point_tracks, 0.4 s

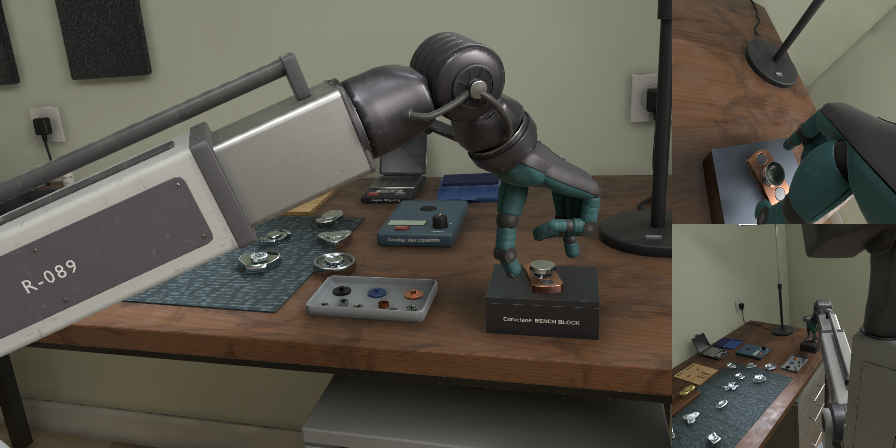R 217 32 716, 9 94 32, 91 -21 36, 38, tips 15 9 122, 15 87 122, 6 36 87, -8 31 78, -19 32 71. Base. Camera 348, -10 -94 -31
0: (543.1, 141.6, 0.678)
1: (519.8, 260.2, 0.705)
2: (563.8, 247.8, 0.726)
3: (0.015, 0.009, 0.122)
4: (0.015, 0.087, 0.122)
5: (0.006, 0.036, 0.087)
6: (-0.008, 0.031, 0.078)
7: (-0.019, 0.032, 0.071)
base: (0.000, 0.000, 0.000)

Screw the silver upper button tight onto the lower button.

0: (543.3, 141.7, 0.678)
1: (526.3, 258.5, 0.708)
2: (558.1, 249.5, 0.724)
3: (0.015, 0.018, 0.122)
4: (0.015, 0.071, 0.123)
5: (0.006, 0.036, 0.086)
7: (-0.018, 0.032, 0.071)
